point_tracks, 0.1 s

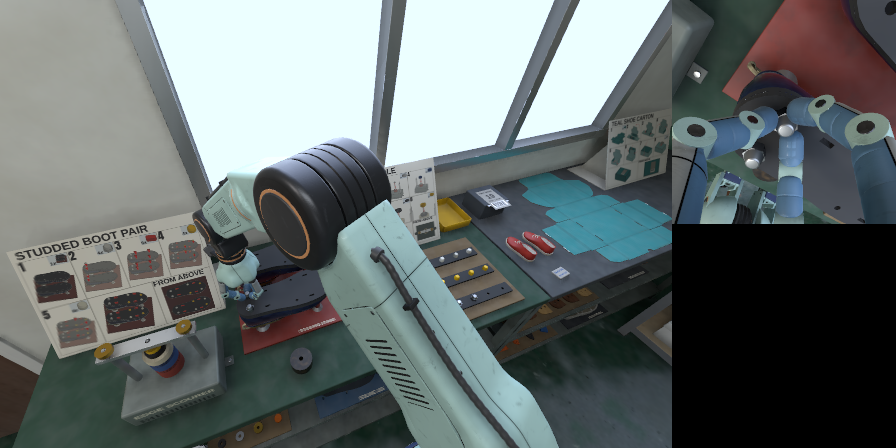R -225 178 719, 0 74 68, 87 -33 36, 11, tips 0 -14 146, 16 2 146, -6 10 145. Base. Camera 767, 0 -73 -68
0: (235.2, 262.9, 0.638)
1: (240.4, 295.8, 0.713)
2: (252.6, 290.6, 0.725)
3: (0.000, -0.014, 0.146)
4: (0.016, 0.002, 0.146)
5: (-0.006, 0.010, 0.145)
base: (0.000, 0.000, 0.000)

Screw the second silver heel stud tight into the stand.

0: (235.6, 262.2, 0.640)
1: (239.1, 294.9, 0.716)
2: (253.8, 289.9, 0.727)
3: (0.000, 0.010, 0.131)
4: (-0.021, -0.008, 0.119)
5: (0.015, -0.012, 0.124)
